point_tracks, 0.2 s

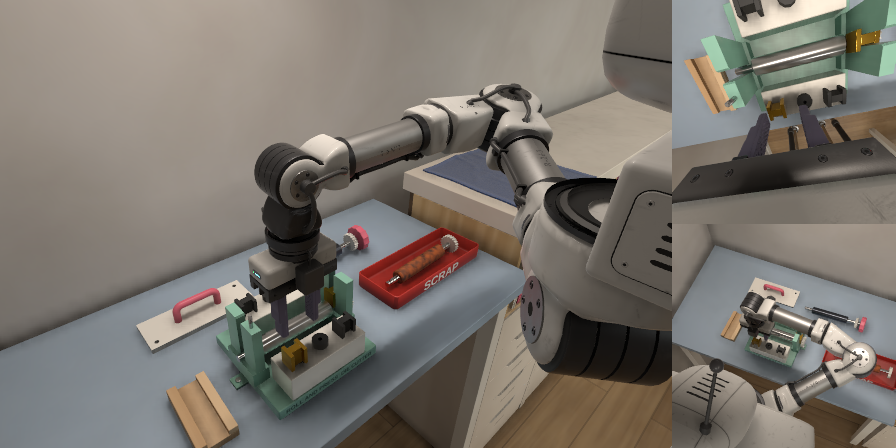R -56 137 598, -1 87 50, 76 -32 56, 42. Base. Camera 555, 0 -87 -50
0: (292.5, 248.2, 0.538)
1: (278.2, 327.6, 0.581)
2: (313.3, 308.2, 0.616)
base: (0.000, 0.000, 0.000)

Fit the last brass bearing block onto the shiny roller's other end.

0: (288.6, 264.5, 0.536)
1: (274.4, 343.2, 0.578)
2: (309.8, 322.9, 0.613)
